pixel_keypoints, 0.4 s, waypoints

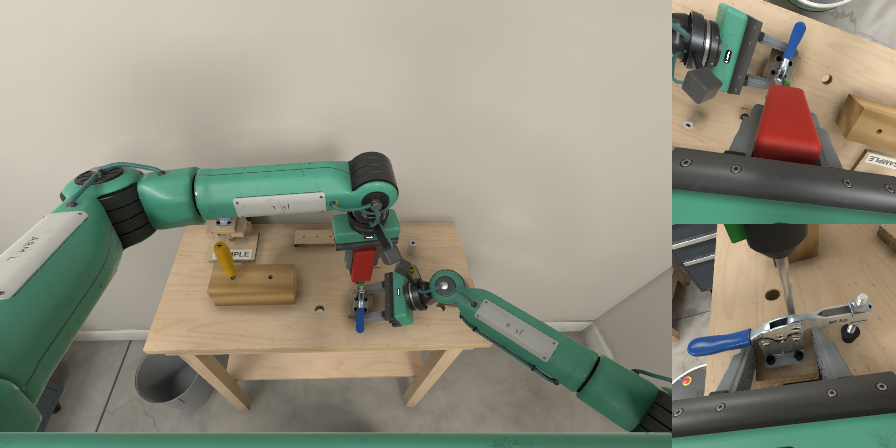R 55 189 769, -86 27 43, 9 -76 64, 56. L 50 72 653, -2 64 77, -99 10 -11, 42. Base. Head 0 50. Camera 730, 0 -64 -77

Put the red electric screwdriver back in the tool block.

R571607501522639504523600495 L529489489512551491538546490 B500500500
